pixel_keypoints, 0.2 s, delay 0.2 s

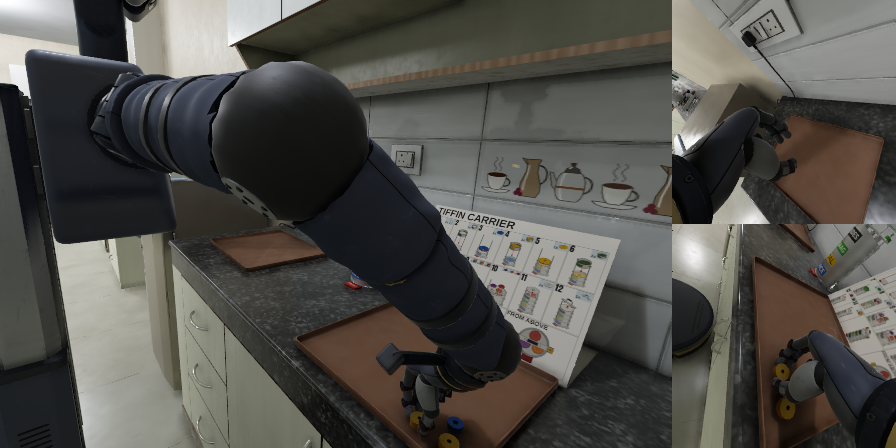R 128 297 519, -4 97 23, -13 -24 96, 19, tips 16 30 124, 24 64 125, 6 65 125, -9 40 61, -21 40 56. L -200 -190 1233, -4 97 24, -4 23 -97, 31, tips 14 -23 124, 24 -70 125, 6 -70 125, -10 -40 66, -22 -39 60. Base. Camera 426, 4 -97 -23

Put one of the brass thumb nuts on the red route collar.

R590636503585750517579734489t501515495i499492498m500492497r500500497l500501497 L444370500443422505446420496t500500500i500500500m500500500r500500500l500500500 B500500500
